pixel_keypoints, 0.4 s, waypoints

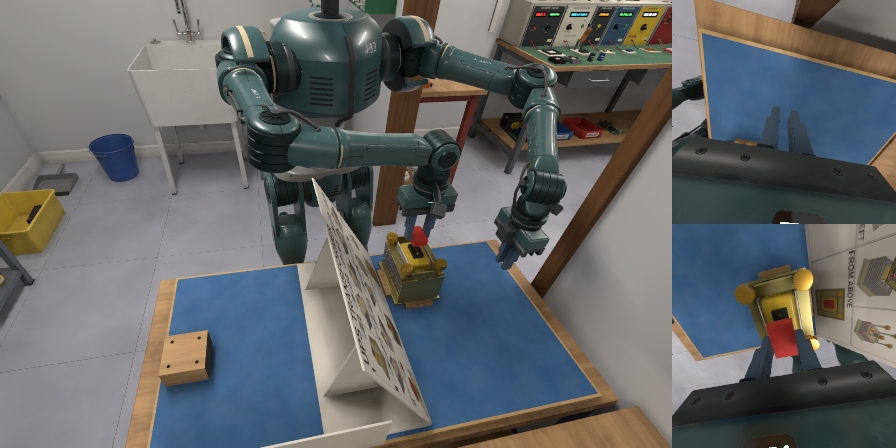R 182 20 785, -4 75 66, -98 10 -18, 31. L 391 86 815, -4 75 66, 20 66 -73, 13. Base. Camera 693, 4 -75 -66

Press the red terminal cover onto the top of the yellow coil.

R591449505587513500573516503 L686496500670561500662546500
